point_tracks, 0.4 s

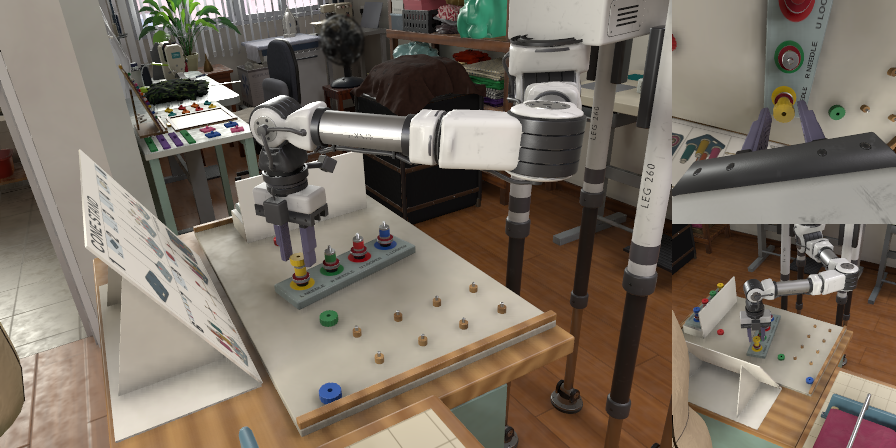R -62 51 870, 10 89 44, 83 17 -53, 38. Base. Camera 501, -10 -89 -44
0: (286.8, 186.7, 0.817)
1: (283.4, 250.8, 0.885)
2: (311.3, 257.8, 0.854)
base: (0.000, 0.000, 0.000)

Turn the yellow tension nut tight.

0: (286.8, 186.7, 0.817)
1: (280.1, 258.7, 0.862)
2: (313.7, 250.0, 0.877)
